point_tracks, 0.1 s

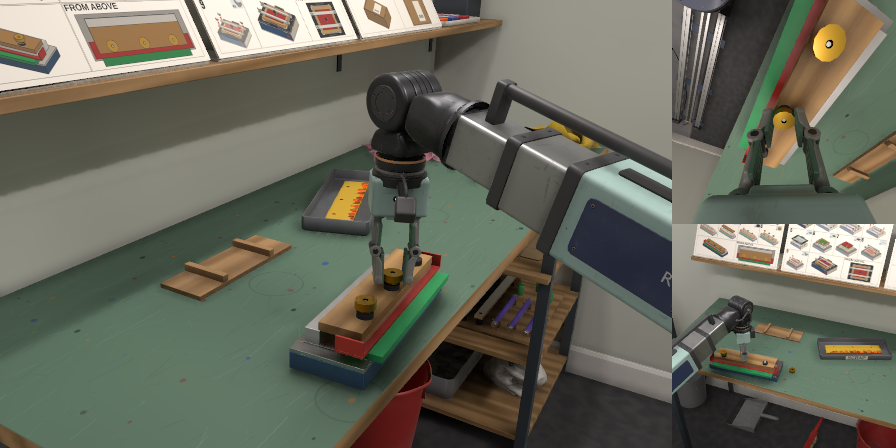R 76 62 891, -3 93 36, -100 -2 -4, 26. Base. Camera 469, 3 -93 -36
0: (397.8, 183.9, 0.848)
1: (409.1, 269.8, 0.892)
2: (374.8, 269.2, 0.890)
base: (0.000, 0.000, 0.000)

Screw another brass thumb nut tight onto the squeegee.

0: (397.8, 183.7, 0.848)
1: (403.7, 273.0, 0.882)
2: (380.5, 265.7, 0.901)
